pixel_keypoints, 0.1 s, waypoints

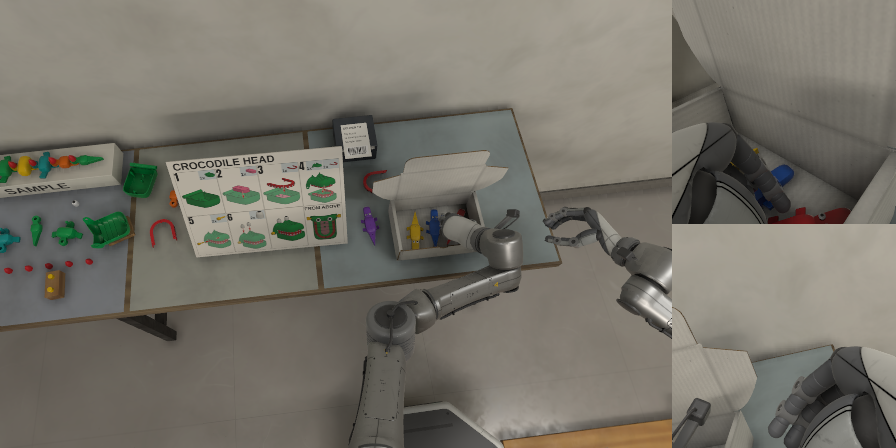R 512 15 1100, -74 15 65, 15 -91 38, 25, tips 15 30 134, 24 71 136, 7 71 136, -11 72 131. L 334 1 1283, 19 0 98, 91 37 -18, 21, tips 14 -25 134, 17 -77 136, 7 -47 80, -11 -44 71. Base. Camera 1209, -2 -39 -92

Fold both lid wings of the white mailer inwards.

R766485507710512505709482507t500500500i500500500m500500500 L623496484628500485611490486t501500500i500500500m500500500r500500500 B499500500
